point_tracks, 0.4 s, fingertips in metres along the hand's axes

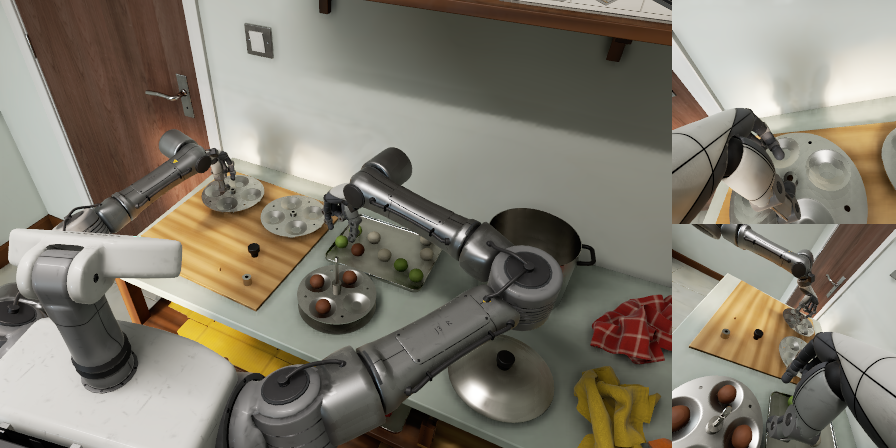R 10 15 1176, -1 78 62, -70 -45 55, 30, tips 13 19 134, 16 83 135, 6 47 80, -11 44 71. L -314 -120 1538, 34 75 57, -14 64 -76, 18, tips 16 -27 122, 18 -75 123, 7 -47 80, -11 -44 71. Base. Camera 1768, -1 -77 -64
0: (340.4, 186.4, 1.101)
1: (347.3, 234.8, 1.162)
2: (331.9, 224.8, 1.189)
3 thumb: (0.013, 0.019, 0.134)
4 index: (0.016, 0.083, 0.135)
5 middle: (0.006, 0.047, 0.080)
6 ring: (-0.011, 0.044, 0.071)
10: (210.9, 149.5, 1.470)
11: (228.0, 186.6, 1.524)
12: (231.8, 179.3, 1.553)
13 thumb: (0.016, -0.027, 0.122)
14 index: (0.018, -0.075, 0.123)
15 middle: (0.007, -0.047, 0.080)
16 ring: (-0.011, -0.044, 0.071)
base: (0.000, 0.000, 0.000)

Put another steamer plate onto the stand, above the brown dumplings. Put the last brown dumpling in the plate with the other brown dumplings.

0: (352.8, 191.1, 1.174)
1: (353.5, 237.9, 1.232)
2: (343.7, 226.0, 1.265)
6 ring: (-0.011, 0.044, 0.072)
10: (210.9, 149.4, 1.470)
11: (228.0, 186.6, 1.524)
12: (231.8, 179.3, 1.553)
